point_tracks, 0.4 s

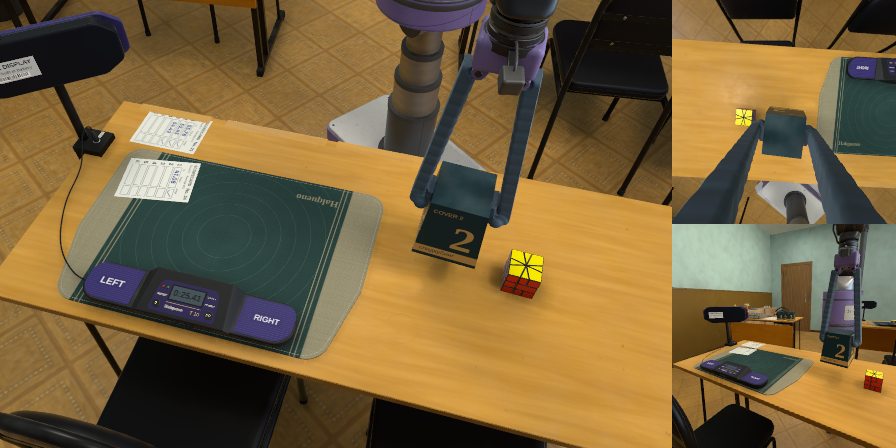R 198 -38 884, -2 60 80, -95 -26 17, 94. Camera 846, 1 -61 -80
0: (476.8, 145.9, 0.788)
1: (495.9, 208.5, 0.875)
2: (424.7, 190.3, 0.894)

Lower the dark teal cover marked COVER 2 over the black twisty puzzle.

0: (545.8, 165.6, 0.768)
1: (558.1, 227.3, 0.855)
2: (485.5, 209.5, 0.874)
